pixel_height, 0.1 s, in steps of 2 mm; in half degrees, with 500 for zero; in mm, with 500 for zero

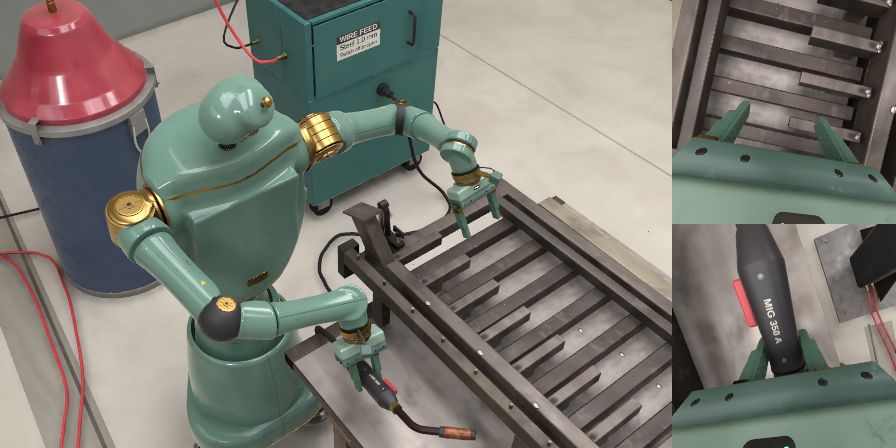R 48 1437 974, 20 92 -33, -88 1 -48, 41. L 339 1293 1335, 32 90 -31, -80 8 -59, 90. Camera 2247, -1 69 72, 100 2 0

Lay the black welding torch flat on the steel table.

R375388395498500499490 L480223477
